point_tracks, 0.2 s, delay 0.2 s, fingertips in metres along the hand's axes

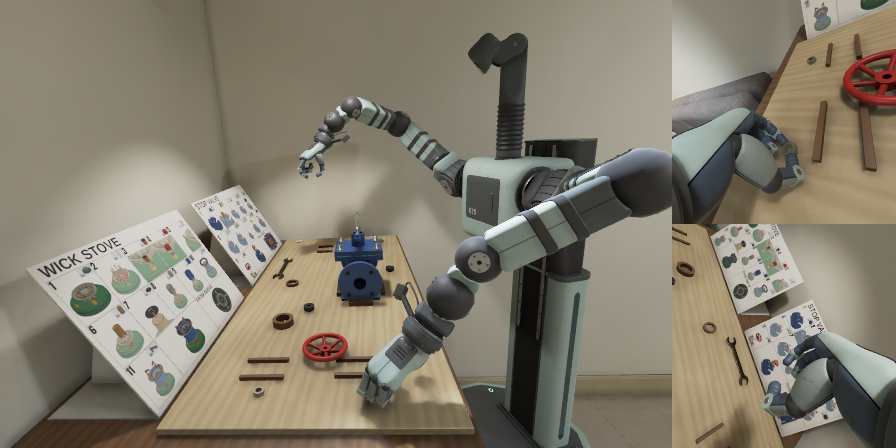R -78 -151 1106, 6 97 24, -91 15 -39, 16, tips 14 20 91, 14 59 92, 5 37 62, -8 34 55. L 66 277 553, -15 86 49, 77 -20 60, 7, tips 14 -24 91, 15 -51 93, 5 -36 62, -8 -34 55. Base. Camera 417, -6 -97 -24
0: (308.5, 139.8, 1.077)
1: (316.4, 176.7, 1.113)
2: (306.2, 177.8, 1.099)
3 thumb: (0.014, 0.020, 0.091)
4 index: (0.014, 0.059, 0.092)
5 middle: (0.005, 0.037, 0.062)
6 ring: (-0.008, 0.034, 0.055)
10: (392.2, 341.1, 0.494)
11: (380.6, 387.1, 0.561)
12: (369.2, 395.4, 0.545)
13 thumb: (0.014, -0.024, 0.091)
14 index: (0.015, -0.051, 0.093)
15 middle: (0.005, -0.036, 0.062)
16 ring: (-0.008, -0.034, 0.055)
base: (0.000, 0.000, 0.000)

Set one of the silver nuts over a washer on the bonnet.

10: (392.1, 341.3, 0.494)
11: (379.2, 388.3, 0.559)
12: (370.7, 394.4, 0.547)
13 thumb: (0.014, -0.027, 0.089)
14 index: (0.016, -0.048, 0.090)
15 middle: (0.005, -0.036, 0.059)
16 ring: (-0.008, -0.034, 0.052)
